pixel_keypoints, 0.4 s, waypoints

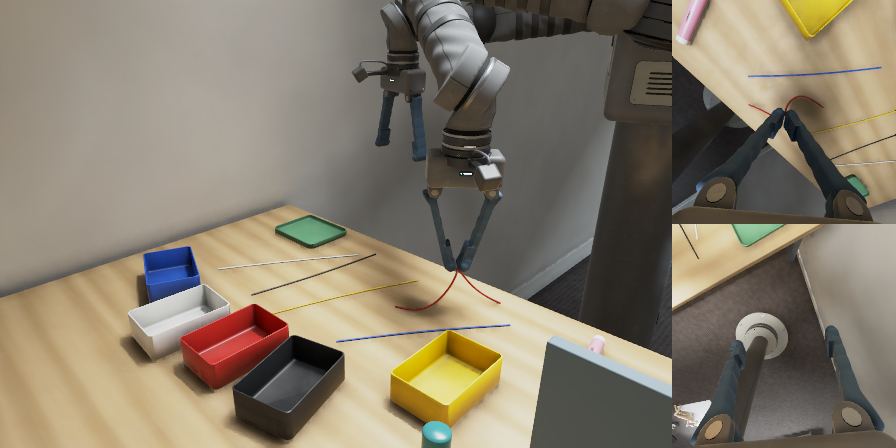R 135 -160 1110, 2 92 39, -47 -34 82, 124. L 175 53 767, 2 92 39, -100 -2 9, 1. Camera 1233, -2 -92 -39

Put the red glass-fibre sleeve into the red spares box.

R565298500 L592361433578490440597491435
